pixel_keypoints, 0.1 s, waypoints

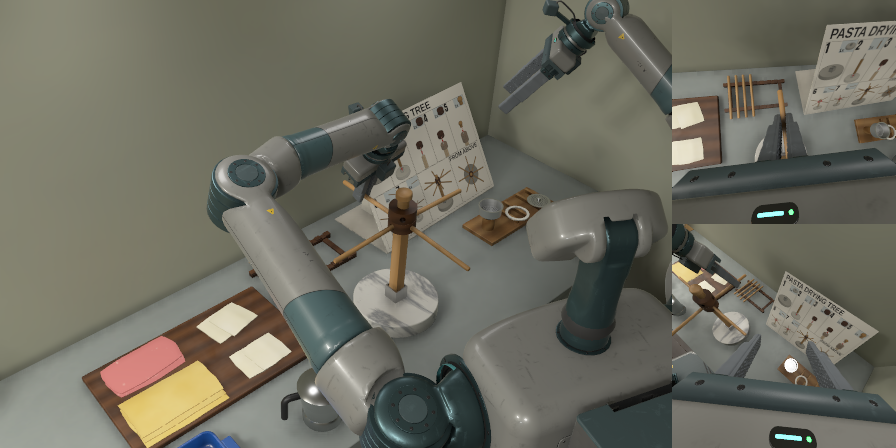R 370 -273 1559, -58 52 62, 28 -59 76, 85. L 55 -67 1559, -14 45 88, 75 -53 40, 9. Base. Camera 1156, -1 -79 -61

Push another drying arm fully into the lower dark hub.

R713253500668325500673292500 L535408502527449501521456503 B500501500
